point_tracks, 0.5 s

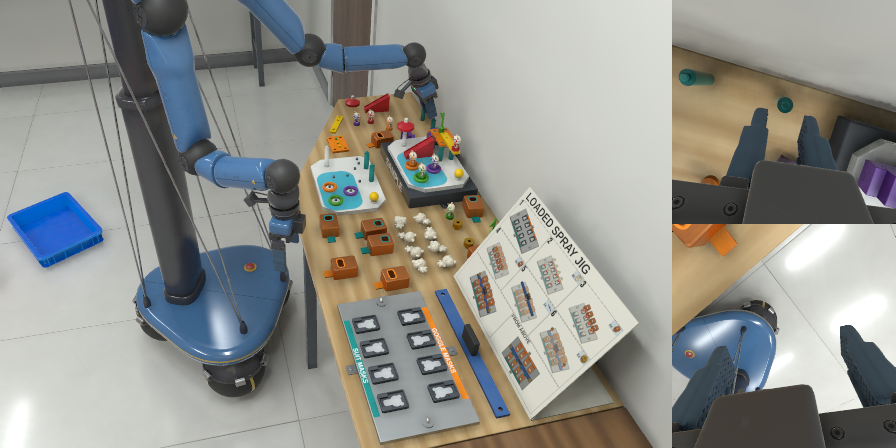R -118 67 1456, -1 77 64, -23 62 -75, 94. L 311 -374 2005, 32 64 69, 33 61 -72, 29. Base. Camera 1894, 1 -76 -64
0: (283.7, 212.2, 1.378)
1: (292.6, 235.7, 1.498)
2: (278.8, 266.9, 1.413)
10: (420.5, 81.3, 1.922)
11: (432.0, 114.0, 1.988)
12: (425.4, 107.0, 2.023)
base: (0.000, 0.000, 0.000)

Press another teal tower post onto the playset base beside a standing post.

0: (283.8, 212.1, 1.379)
1: (292.7, 235.7, 1.498)
2: (278.9, 266.9, 1.413)
10: (422.8, 89.5, 1.944)
11: (434.1, 121.5, 2.009)
12: (427.6, 114.4, 2.045)
